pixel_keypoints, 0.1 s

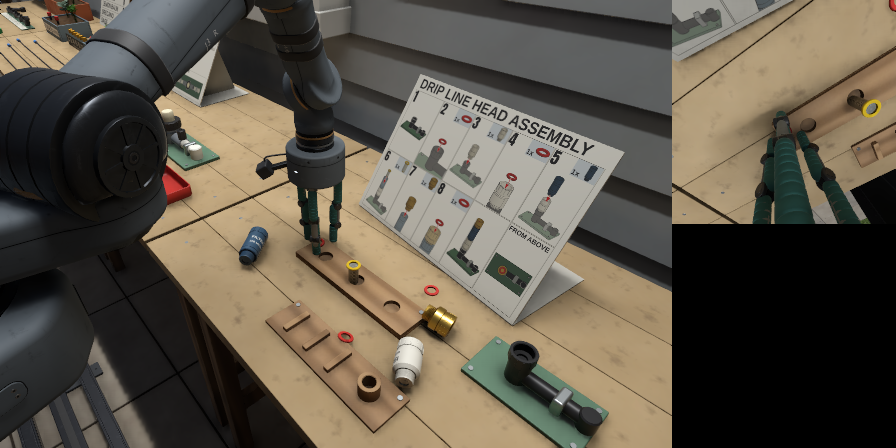R -32 28 863, 1 81 58, 78 36 -52, 41. Base. Camera 557, -2 -81 -59

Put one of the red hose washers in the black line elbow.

R480443504475516498491528511 B500500500
